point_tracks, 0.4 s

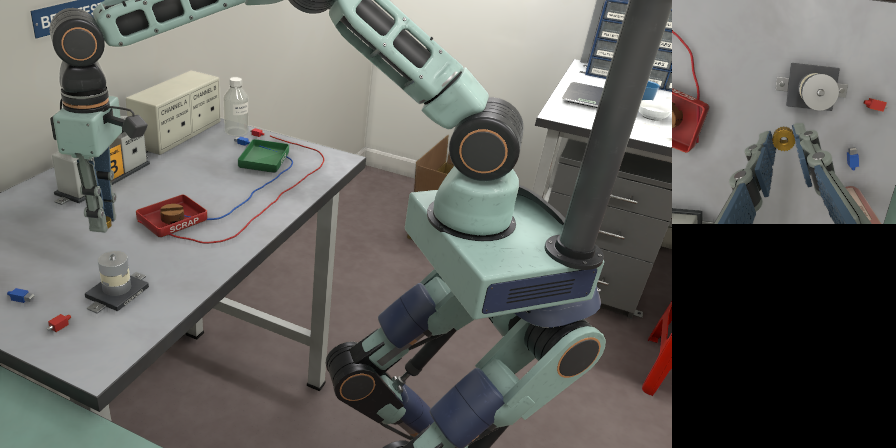R -372 -16 1031, -6 85 52, -9 51 -85, 24. Base. Camera 659, 6 -85 -52
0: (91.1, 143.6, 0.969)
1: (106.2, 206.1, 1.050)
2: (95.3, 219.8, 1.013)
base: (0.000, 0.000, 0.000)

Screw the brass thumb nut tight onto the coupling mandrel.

0: (97.4, 159.6, 0.931)
1: (109.2, 224.2, 1.008)
2: (106.6, 237.3, 0.977)
